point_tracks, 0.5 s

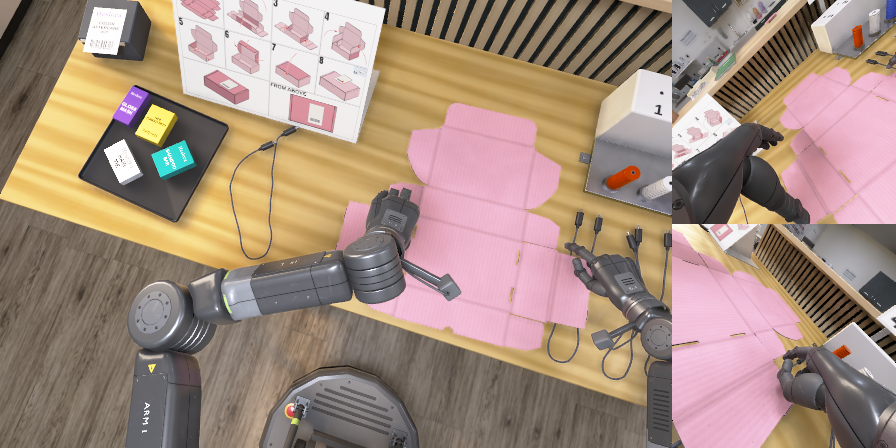R 508 104 939, -2 6 100, -21 -98 6, 0, tips 33 78 94, 29 110 121, 5 40 64, -10 38 59, -22 37 54. L 104 18 795, 0 25 97, -39 89 -23, 96, tips 15 12 123, 21 -106 124, 4 -106 125, -13 -107 122, -28 -104 102. Base. Camera 1823, -1 -23 -97
0: (618.7, 276.5, 0.819)
1: (582.5, 278.2, 0.938)
2: (580.1, 268.6, 0.939)
3: (0.033, 0.078, 0.094)
4: (0.029, 0.110, 0.121)
5: (0.005, 0.040, 0.064)
6: (-0.010, 0.038, 0.059)
7: (-0.022, 0.037, 0.054)
10: (404.7, 215.1, 0.679)
11: (382.7, 263.8, 0.782)
12: (406.3, 204.1, 0.808)
13: (0.015, 0.012, 0.123)
14: (0.021, -0.106, 0.124)
15: (0.004, -0.106, 0.125)
16: (-0.013, -0.107, 0.122)
17: (-0.028, -0.104, 0.102)
base: (0.000, 0.000, 0.000)

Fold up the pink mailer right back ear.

0: (618.7, 276.3, 0.819)
1: (582.4, 278.0, 0.938)
2: (580.1, 268.4, 0.939)
6: (-0.010, 0.038, 0.058)
7: (-0.022, 0.037, 0.055)
10: (373.6, 200.2, 0.784)
11: (354.9, 244.8, 0.886)
12: (381.1, 194.9, 0.914)
